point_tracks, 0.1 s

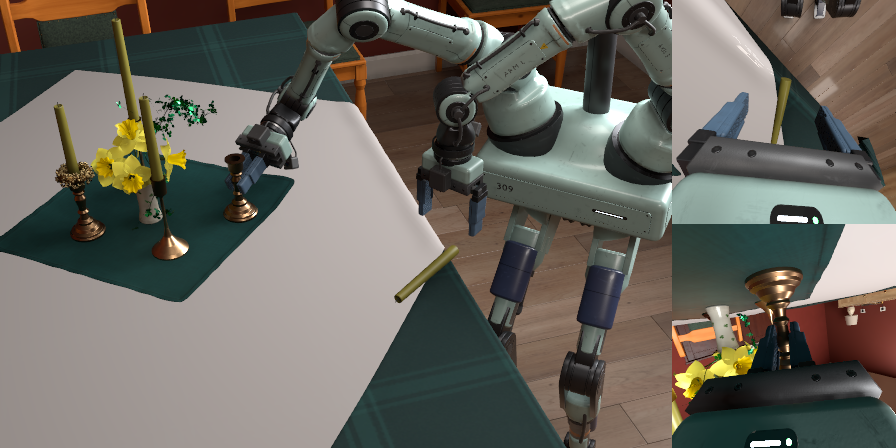R -189 -78 1774, -49 76 -42, 84 29 -46, 19. L 199 -13 1614, 3 82 57, 77 35 -54, 94. Camera 1021, -4 -82 -58
0: (269.3, 137.0, 1.825)
1: (228.7, 179.6, 1.783)
2: (244.7, 185.0, 1.766)
10: (451.6, 156.4, 1.545)
11: (476.7, 227.0, 1.583)
12: (422.2, 204.5, 1.645)

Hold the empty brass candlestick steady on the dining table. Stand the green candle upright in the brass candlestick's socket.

0: (271.0, 143.5, 1.831)
1: (234.9, 188.0, 1.786)
2: (243.1, 190.8, 1.777)
10: (451.0, 156.6, 1.545)
11: (476.1, 227.2, 1.583)
12: (421.7, 204.8, 1.645)
